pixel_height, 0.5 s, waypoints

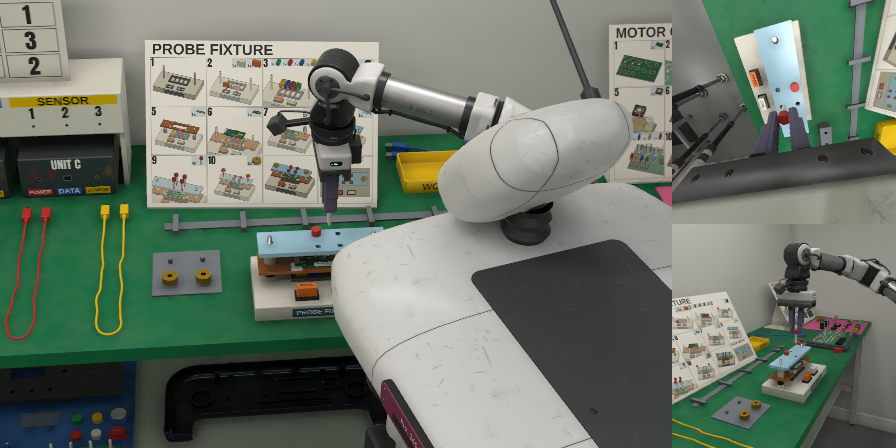R 22 1026 1447, 0 100 0, -12 0 99, 15. Camera 1205, 2 60 80, 100 -3 0

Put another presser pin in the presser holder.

R428170174500500500497
